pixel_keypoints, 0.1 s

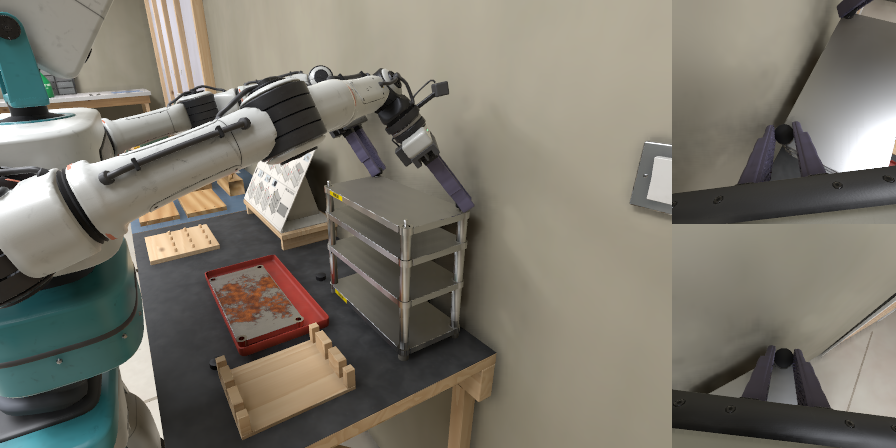R 244 -45 768, 64 74 20, -16 38 -91, 27. L 103 -139 1015, 55 83 6, -46 36 -81, 27. Base. Camera 582, -5 -92 -38

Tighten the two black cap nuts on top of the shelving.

R589390500624456506628471492 L514356500535421495544412505 B500500500
